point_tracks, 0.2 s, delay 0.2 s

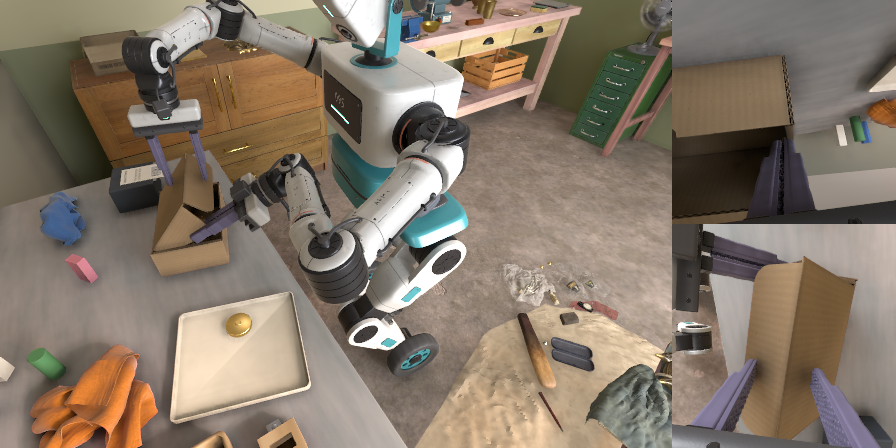R -341 -109 802, -1 74 67, -96 18 -21, 65. L -302 23 765, -85 51 12, 30 66 -69, 2. Base. Camera 1374, -1 -74 -67
0: (169.5, 126.6, 0.721)
1: (205.3, 172.3, 0.811)
2: (166.1, 178.0, 0.793)
10: (241.7, 205.0, 0.750)
11: (196.8, 237.0, 0.757)
12: (196.6, 230.1, 0.772)
base: (0.000, 0.000, 0.000)

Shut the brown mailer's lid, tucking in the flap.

0: (166.8, 131.0, 0.726)
1: (202.8, 175.9, 0.816)
2: (164.2, 181.8, 0.798)
10: (241.9, 205.1, 0.751)
11: (196.9, 236.6, 0.758)
12: (196.7, 230.2, 0.772)
